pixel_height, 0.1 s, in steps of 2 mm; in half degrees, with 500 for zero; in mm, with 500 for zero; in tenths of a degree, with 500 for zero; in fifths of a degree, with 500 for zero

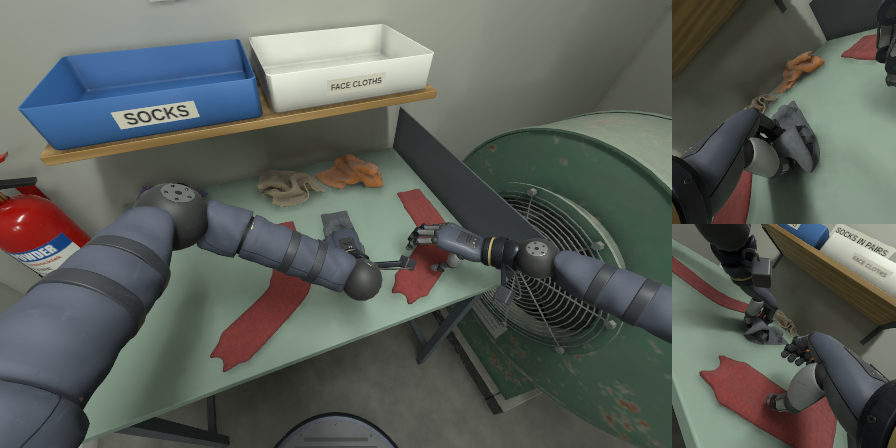R 209 542 375, -39 88 26, -73 -47 50, 62, tips 15 8 124, 21 85 125, 4 85 125, -12 86 122, -28 88 109. L 27 576 408, -6 94 32, 19 33 -93, 17, tips 15 -30 125, 21 -62 126, 4 -62 126, -13 -62 122, -28 -63 109. Base. Head 0 49. Camera 1400, 0 75 66, 100 0 0

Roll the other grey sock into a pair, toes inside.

R422255429500500500499t500499500r500501500l500500500 L345252412504500501483t504471488i499519493m501512495r500509500l500508500 B500500500 E501499
